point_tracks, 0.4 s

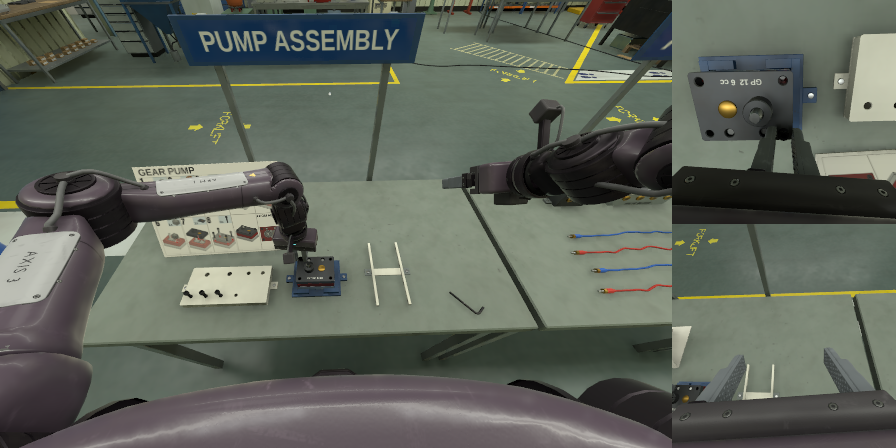R 280 -88 464, -8 -11 99, 99 -9 7, 92. L -107 99 675, 0 62 79, -100 -6 5, 18. Base. Camera 676, 0 -62 -78
0: (523.3, 174.7, 0.345)
1: (444.4, 182.7, 0.460)
2: (495.6, 178.6, 0.468)
10: (293.7, 232.7, 0.581)
11: (293.3, 255.5, 0.676)
12: (305.6, 256.4, 0.675)
base: (0.000, 0.000, 0.000)

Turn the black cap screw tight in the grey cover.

0: (523.4, 174.6, 0.345)
1: (444.5, 182.6, 0.460)
2: (495.8, 178.5, 0.468)
10: (293.7, 233.3, 0.581)
11: (296.2, 256.3, 0.676)
12: (302.7, 256.7, 0.675)
